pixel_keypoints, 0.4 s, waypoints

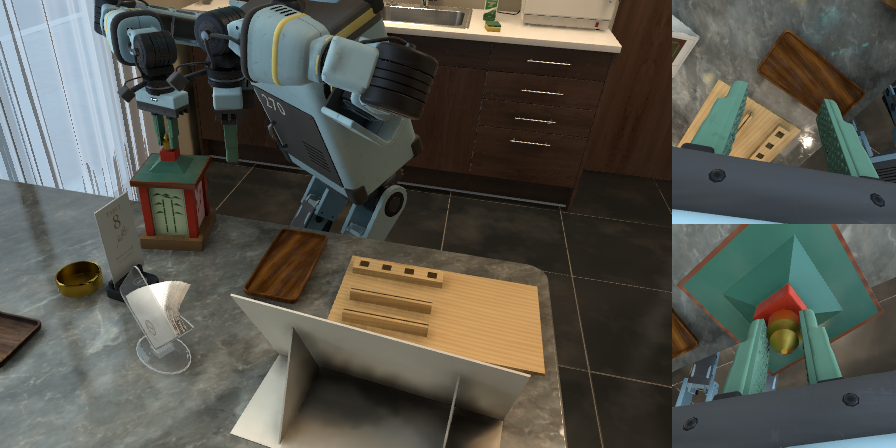R -386 -190 1270, -3 85 53, -89 -26 37, 25. L -191 -141 1015, -3 85 53, -17 -53 83, 56. Base. Camera 783, 3 -85 -53

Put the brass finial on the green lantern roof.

R325301501333379502333374501 L391289500
